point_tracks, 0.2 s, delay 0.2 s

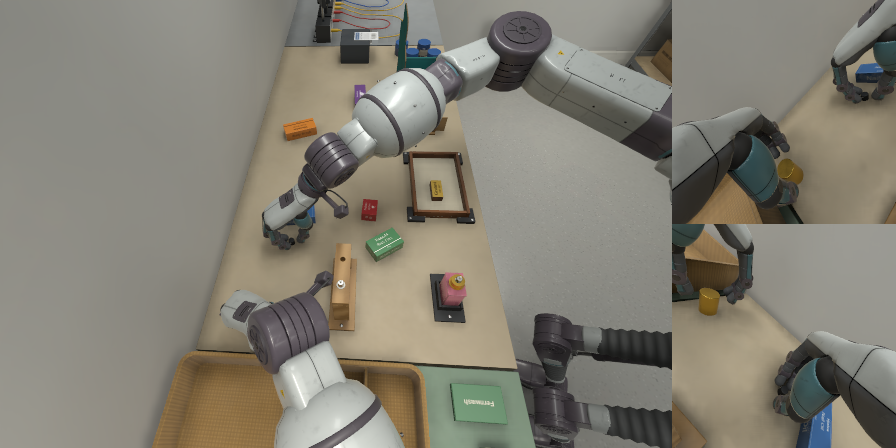R -109 37 795, 4 55 83, -98 18 -7, 17, tips 22 38 153, 34 73 154, 9 77 154. L -146 206 643, 5 56 83, 90 34 -28, 52, tips 22 -22 153, 34 -94 154, 9 -94 154. Base. Camera 696, -4 -56 -83
0: (282.3, 209.5, 0.695)
1: (298.4, 236.6, 0.796)
2: (283.8, 239.3, 0.793)
3: (0.022, 0.038, 0.153)
4: (0.034, 0.073, 0.154)
5: (0.009, 0.077, 0.154)
10: (245.4, 305.5, 0.544)
11: (277.3, 334.0, 0.633)
12: (247.2, 318.5, 0.653)
13: (0.022, -0.022, 0.153)
14: (0.034, -0.094, 0.154)
15: (0.009, -0.094, 0.154)
base: (0.000, 0.000, 0.000)

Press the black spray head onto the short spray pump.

0: (282.2, 209.5, 0.695)
1: (295.7, 237.1, 0.796)
2: (286.3, 238.8, 0.794)
3: (0.022, 0.044, 0.153)
4: (0.034, 0.066, 0.155)
5: (0.009, 0.069, 0.154)
10: (247.6, 308.6, 0.555)
11: (278.7, 336.1, 0.645)
12: (249.0, 320.8, 0.665)
14: (0.034, -0.093, 0.154)
